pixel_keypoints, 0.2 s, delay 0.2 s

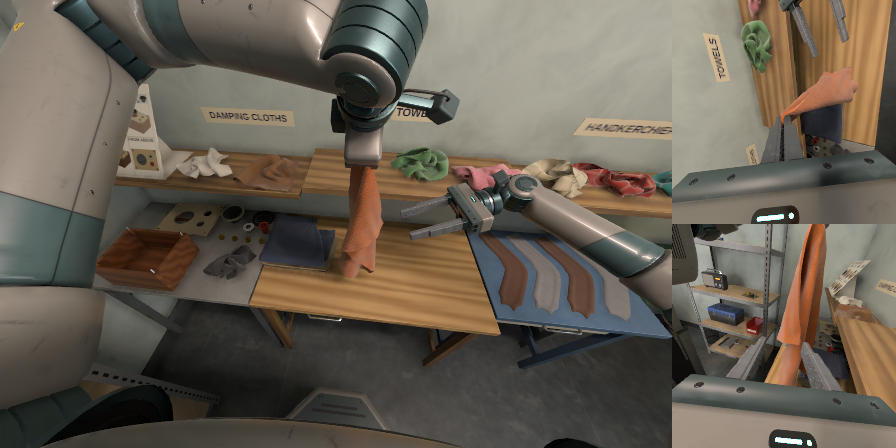R 188 -1 570, -95 28 16, -10 -73 68, 65. L 49 -144 445, 7 1 100, -7 100 0, 3. Base. Camera 1612, 0 -67 -74

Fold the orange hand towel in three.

R622484504 L518349512522396506524384505 B500500500
